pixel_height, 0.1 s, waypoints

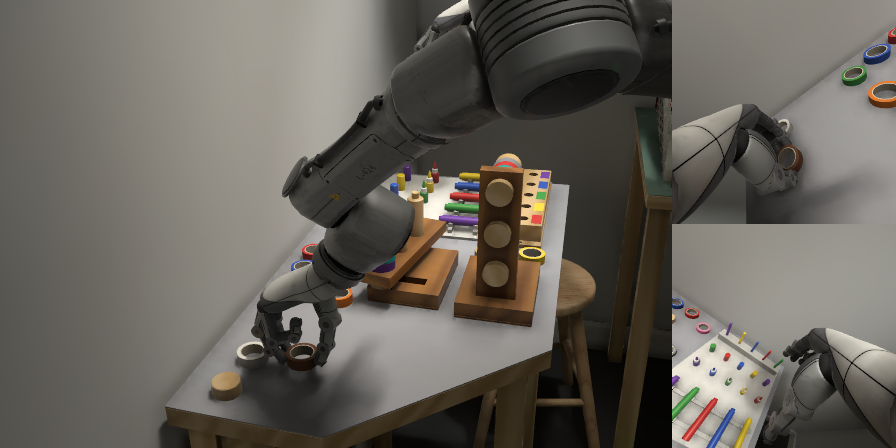R 207 313 1340, 0 100 0, -95 0 32, 104, tips 9 -10 133, 25 112 135, 7 113 135, -11 113 131. L -74 533 762, 0 100 0, 95 0 -32, 34, tips 14 -25 134, 26 -76 135, 7 -75 135, -11 -44 66. Base. Camera 558, -2 42 91, 100 5 0

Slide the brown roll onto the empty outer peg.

R452070245500500500500 L306335040500501500485t501486497i499509498m500507498r500500498 B501500500
